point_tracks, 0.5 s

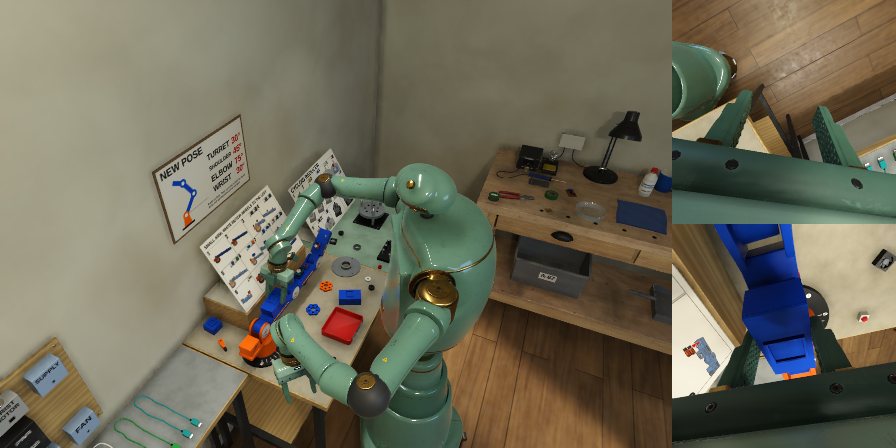R -214 261 1599, -10 90 43, 89 28 -37, 49. L -97 463 1231, 12 91 41, -91 27 -32, 63. Base. Camera 1354, -1 -79 -62
0: (276.3, 267.5, 1.547)
1: (266.8, 293.0, 1.611)
2: (283.0, 299.5, 1.586)
10: (292.8, 357.5, 1.182)
11: (285.5, 397.6, 1.218)
12: (313.8, 386.0, 1.244)
base: (0.000, 0.000, 0.000)

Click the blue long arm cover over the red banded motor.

0: (276.1, 268.4, 1.547)
1: (268.4, 293.8, 1.613)
2: (282.2, 299.5, 1.591)
10: (292.4, 357.5, 1.183)
11: (285.2, 397.6, 1.218)
12: (313.5, 386.0, 1.244)
